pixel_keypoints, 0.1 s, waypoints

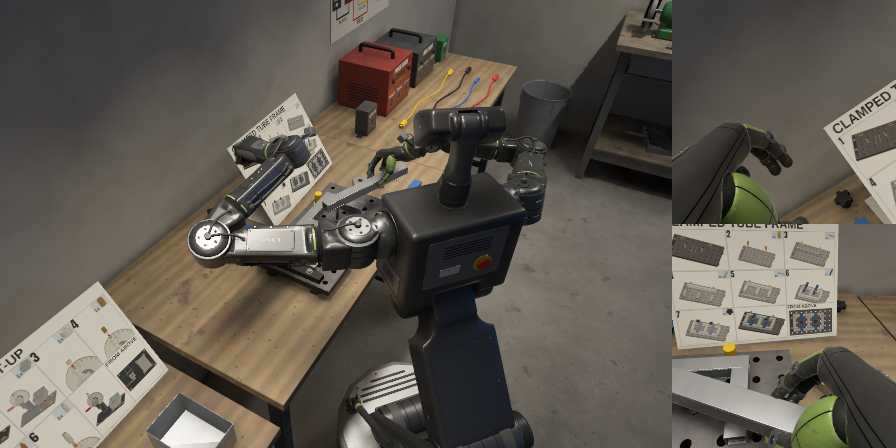R 127 -143 1584, -43 85 30, -59 -52 61, 24, tips 15 27 124, 24 66 126, 5 66 125, -10 42 56, -22 42 51. L -231 -164 1357, -31 44 84, 75 66 -6, 50, tips 15 -14 124, 24 -79 125, 6 -79 125, -10 -40 66, -22 -39 60. Base. Camera 1892, 1 -76 -65

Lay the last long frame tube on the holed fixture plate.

R545402476534458474526452467t505535484i498480492m500483492r500500500l500500500 L423372500426423500405396500i500499500m500500500r500500500l500500500 B500501500
